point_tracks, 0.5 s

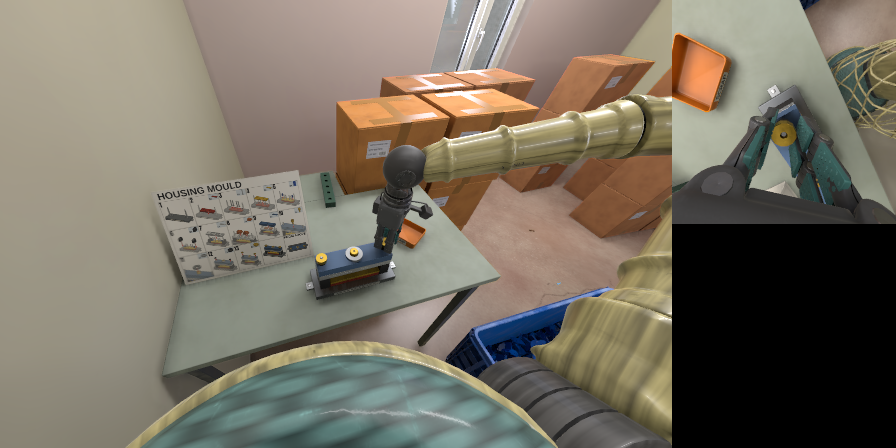R 140 46 621, 0 70 72, -52 61 -59, 27. Base. Head -13 46. Camera 624, 0 -69 -72
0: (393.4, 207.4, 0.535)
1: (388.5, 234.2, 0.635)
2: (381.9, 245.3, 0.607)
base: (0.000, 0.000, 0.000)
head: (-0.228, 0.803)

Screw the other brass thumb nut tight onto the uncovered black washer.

0: (392.9, 207.1, 0.536)
1: (391.8, 239.4, 0.622)
2: (378.4, 239.5, 0.622)
